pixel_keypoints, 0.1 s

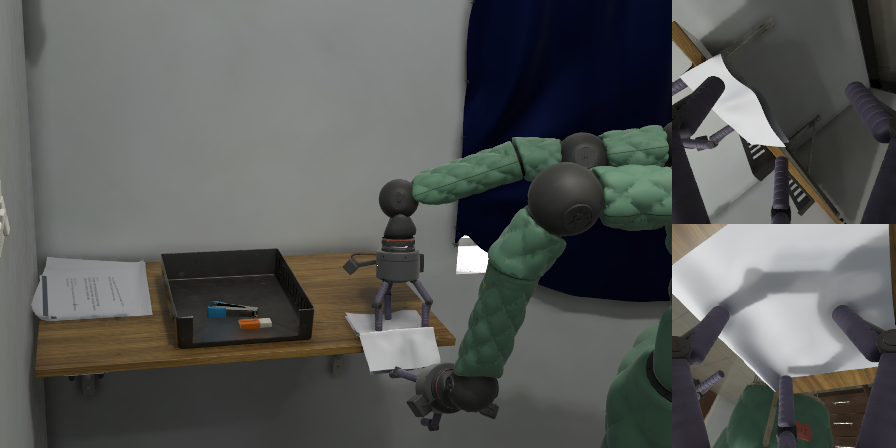R 118 195 1805, -1 99 12, -29 -12 95, 94. L 151 295 1673, -24 18 95, 8 98 -16, 102. Camera 1591, 4 -95 -30

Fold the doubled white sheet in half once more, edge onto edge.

R561563495570667497550641499 L606743500
